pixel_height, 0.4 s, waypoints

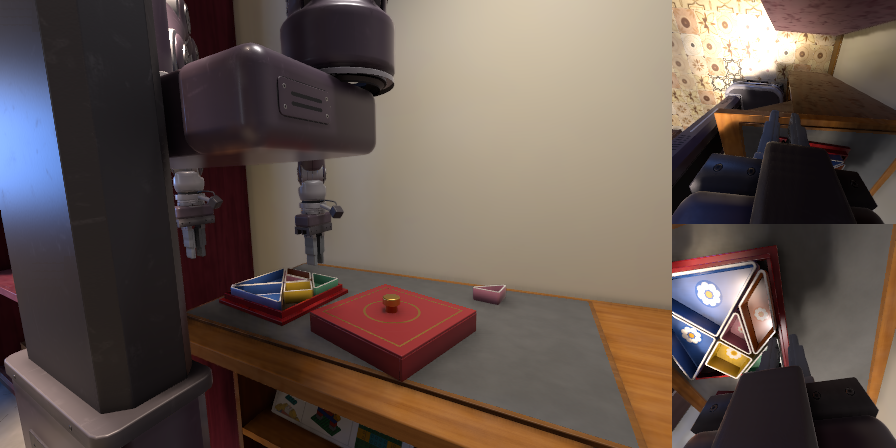R -63 218 843, -1 100 0, 58 0 82, 16. L -370 184 831, 0 100 0, 62 0 78, 16. Base. Camera 300, -1 15 99, 100 4 0

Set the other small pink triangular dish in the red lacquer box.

R374261083500470498500 L195251116 B500500500
